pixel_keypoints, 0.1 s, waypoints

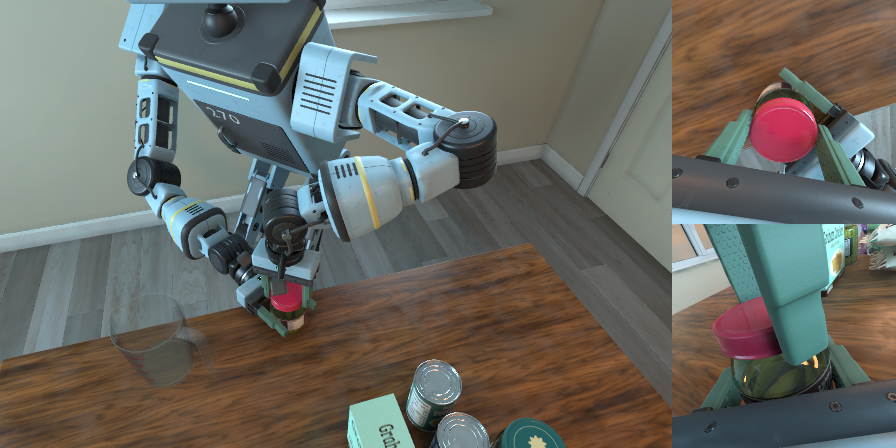R -78 186 869, 74 58 -35, -67 52 -53, 71. L -94 138 838, -6 72 69, -96 -23 16, 66. Camera 777, 1 -72 -69

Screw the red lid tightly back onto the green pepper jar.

R421581498474617499446656502 L448545502436595509469617496
